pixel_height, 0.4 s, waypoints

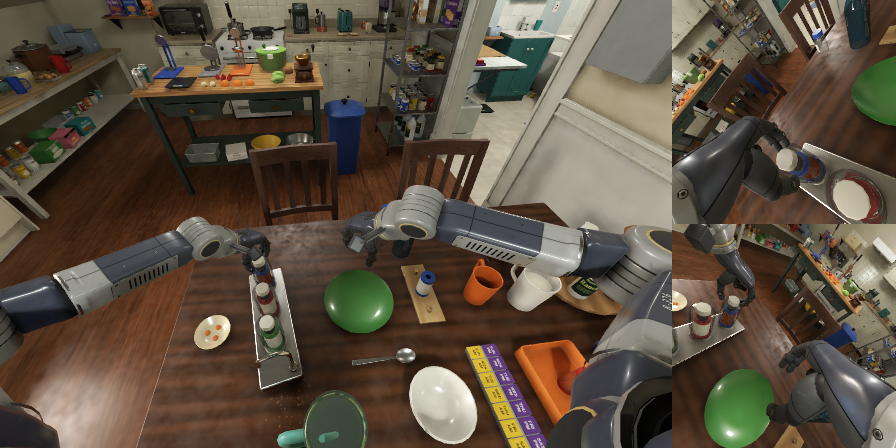R 57 489 390, 0 100 0, -56 0 83, 56, tips 15 11 125, 24 82 126, 6 83 126, -10 40 66, -22 39 60. L -221 600 446, -1 100 -1, -34 -1 -94, 44, tips 15 -17 124, 23 -76 125, 6 -76 125, -10 -40 66, -21 -39 60. Base. Camera 777, 0 71 70, 100 0 0

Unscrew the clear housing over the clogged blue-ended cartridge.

R359251288500500500499t500500500i500500500m500500500r500500500l500500500 L257258178501556499501t500500500i500500500m499500500r500500500l500500500 B500500500
